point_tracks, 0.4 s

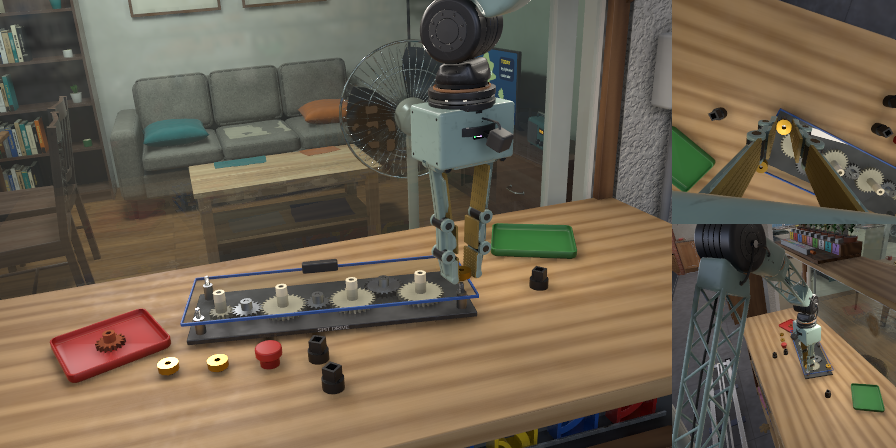R 188 58 938, 7 93 37, -92 21 -34, 27. Base. Camera 495, -7 -93 -36
0: (460.5, 185.6, 0.894)
1: (473.4, 258.1, 0.946)
2: (447.1, 265.2, 0.931)
base: (0.000, 0.000, 0.000)

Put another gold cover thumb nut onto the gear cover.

0: (460.5, 193.3, 0.899)
1: (466.0, 267.0, 0.946)
2: (454.7, 270.1, 0.939)
